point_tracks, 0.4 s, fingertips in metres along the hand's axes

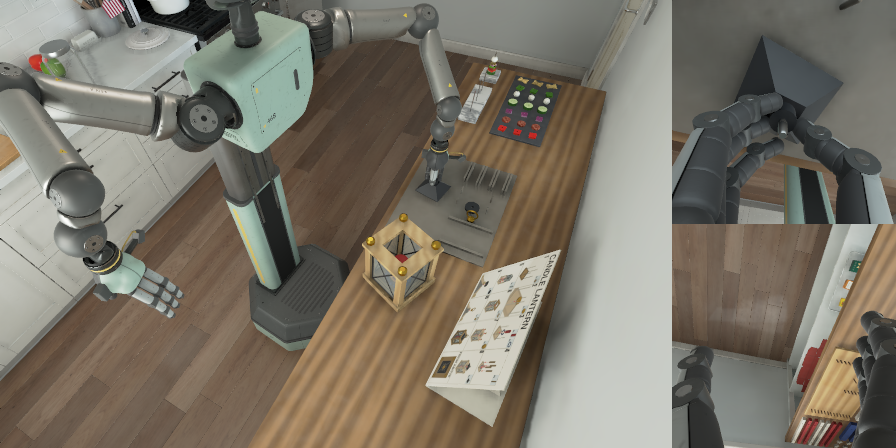R -416 160 870, 6 61 79, 98 11 -16, 126, tips 0 -75 145, 23 74 147, 0 74 147, -23 74 147. L 361 -168 1504, 6 60 80, -28 78 -57, 18, tips 0 17 145, 23 -11 147, 0 -19 146, -23 -6 145. Base. Camera 1188, -6 -60 -80
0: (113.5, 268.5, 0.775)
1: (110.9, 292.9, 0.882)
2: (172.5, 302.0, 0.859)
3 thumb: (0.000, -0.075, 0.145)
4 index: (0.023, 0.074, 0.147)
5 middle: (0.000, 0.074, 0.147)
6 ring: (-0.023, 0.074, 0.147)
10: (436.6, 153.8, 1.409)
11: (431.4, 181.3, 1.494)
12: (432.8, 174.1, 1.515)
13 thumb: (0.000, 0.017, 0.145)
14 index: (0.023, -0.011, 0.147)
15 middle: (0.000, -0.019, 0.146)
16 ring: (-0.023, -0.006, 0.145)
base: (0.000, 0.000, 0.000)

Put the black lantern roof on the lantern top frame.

0: (113.4, 268.5, 0.775)
1: (110.8, 292.9, 0.882)
2: (172.4, 302.0, 0.859)
10: (437.2, 151.9, 1.401)
11: (432.2, 178.2, 1.490)
12: (433.1, 174.0, 1.502)
13 thumb: (0.000, 0.006, 0.142)
14 index: (0.023, -0.005, 0.144)
15 middle: (0.000, -0.012, 0.145)
16 ring: (-0.023, -0.004, 0.144)
